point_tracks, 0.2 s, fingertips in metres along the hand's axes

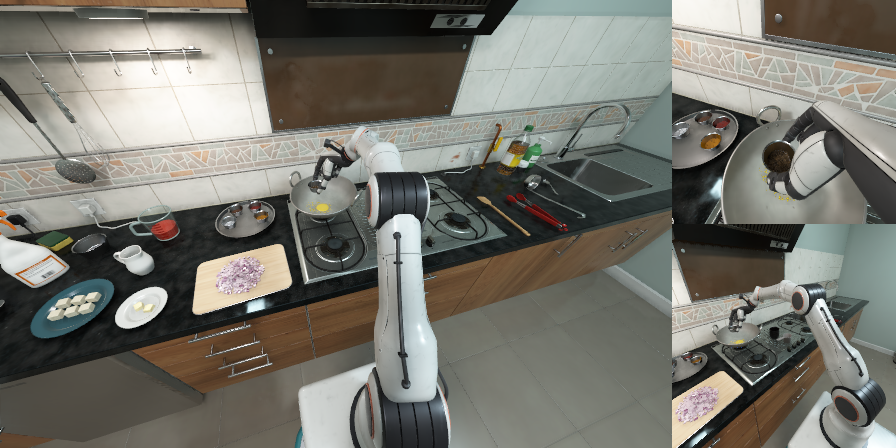R -79 -168 955, -45 75 48, -29 -63 72, 36, tips 22 27 177, 22 104 178, 9 64 89, -14 61 80, -31 60 72. Base. Head -16 42. Camera 679, 0 -74 -67
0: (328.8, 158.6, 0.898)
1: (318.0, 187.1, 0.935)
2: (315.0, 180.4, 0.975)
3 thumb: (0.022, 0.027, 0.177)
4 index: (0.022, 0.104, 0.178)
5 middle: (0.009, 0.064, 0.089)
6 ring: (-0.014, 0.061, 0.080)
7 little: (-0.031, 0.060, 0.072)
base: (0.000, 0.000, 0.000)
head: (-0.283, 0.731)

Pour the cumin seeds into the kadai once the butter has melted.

0: (338.0, 157.9, 0.910)
1: (327.3, 185.4, 0.955)
2: (324.9, 180.6, 0.984)
3 thumb: (0.023, 0.040, 0.175)
4 index: (0.023, 0.091, 0.176)
6 ring: (-0.015, 0.060, 0.080)
